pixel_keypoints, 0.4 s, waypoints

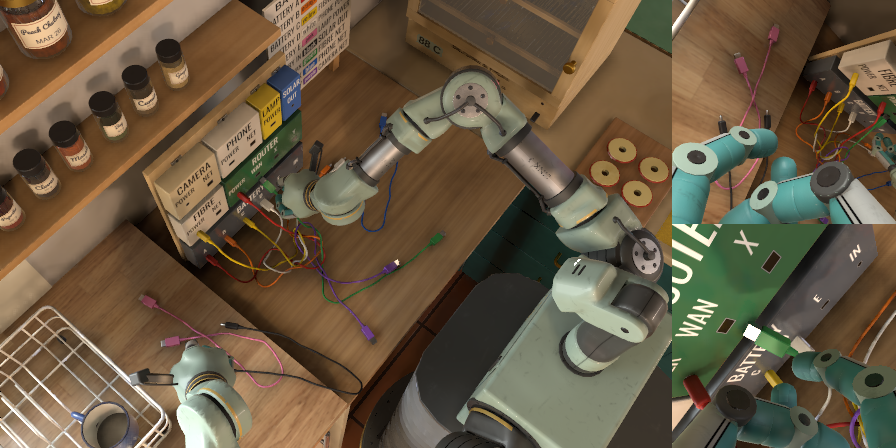R -110 -69 1352, -50 -10 86, 64 62 44, 23, tips 0 28 102, 13 8 147, -13 8 146. L -223 204 1050, -30 -18 94, -32 -91 -27, 20, tips 0 -27 100, 12 -7 146, -11 -7 146. Base. Camera 1333, 2 -45 -89

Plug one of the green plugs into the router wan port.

R475483525438442507451462517t500500500i500500500m500500500 L369733500356670500366705501t500499501i501499499m500500500 B501500500
